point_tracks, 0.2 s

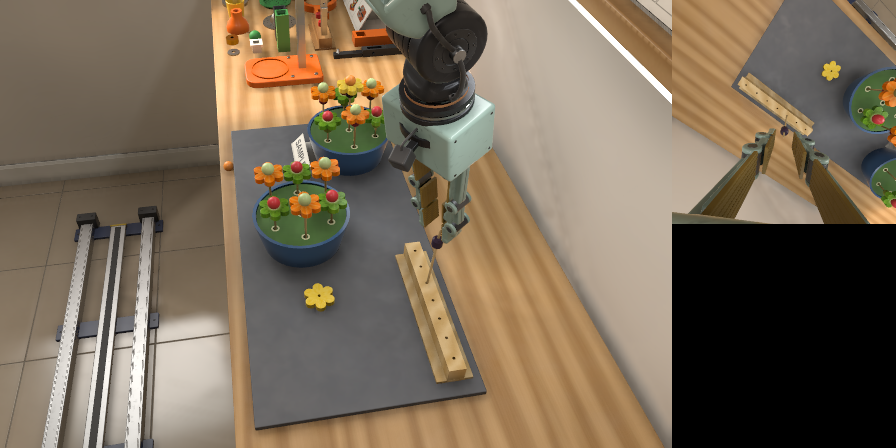R 159 -8 912, 15 60 79, -64 -55 54, 34. Camera 1648, 1 -70 -71
0: (437.5, 165.1, 0.817)
1: (452.0, 227.6, 0.897)
2: (426.1, 208.3, 0.926)

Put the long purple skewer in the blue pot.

0: (435.3, 180.7, 0.838)
1: (449.7, 240.4, 0.918)
2: (424.4, 221.2, 0.947)
